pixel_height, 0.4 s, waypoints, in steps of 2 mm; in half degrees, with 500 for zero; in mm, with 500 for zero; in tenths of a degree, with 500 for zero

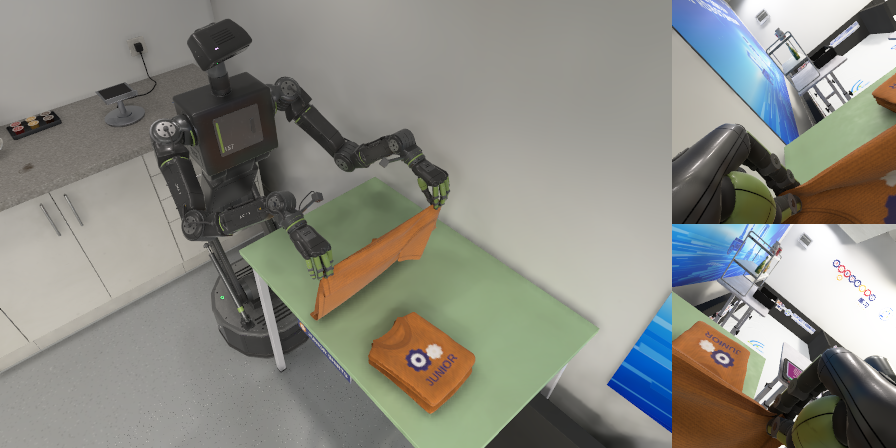R -65 947 833, 24 92 -30, 57 -39 -72, 0, tips 16 38 124, 21 51 126, 5 50 126, -12 47 122, -28 49 110. L 265 949 1095, 25 92 -30, -58 39 72, 0, tips 15 -37 125, 22 -51 126, 7 -51 125, -12 -47 122, -27 -49 110. Base. Camera 1986, -3 68 73, 100 4 0

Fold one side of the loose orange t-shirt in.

R329262549489499491500t505542475i497474487m499487492r500501500l500500500 L442193547489501492501t506456474i496527486m498512494r500500500l500500500 B500500500
